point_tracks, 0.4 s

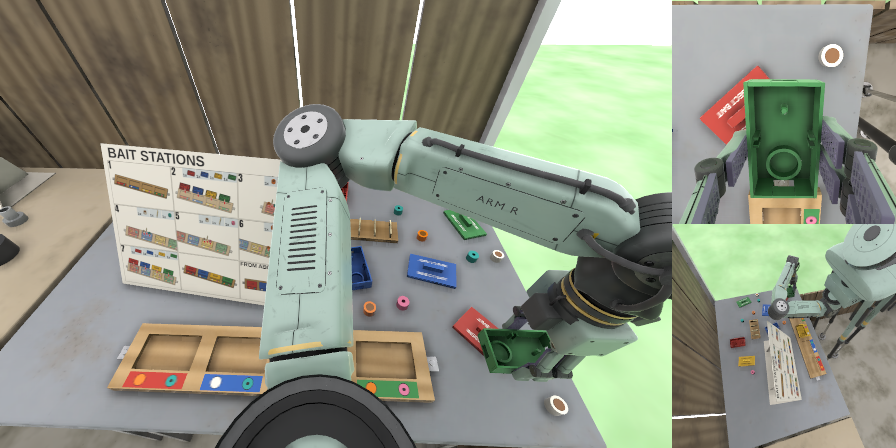R 283 188 403, 0 69 72, -4 72 -69, 57. Base. Camera 523, 0 -70 -72
0: (572.9, 310.8, 0.316)
1: (511.2, 321.9, 0.429)
2: (534.2, 375.2, 0.376)
base: (0.000, 0.000, 0.000)

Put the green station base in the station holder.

0: (572.8, 310.6, 0.316)
1: (511.7, 323.2, 0.428)
2: (533.3, 373.2, 0.378)
base: (0.004, 0.024, 0.000)
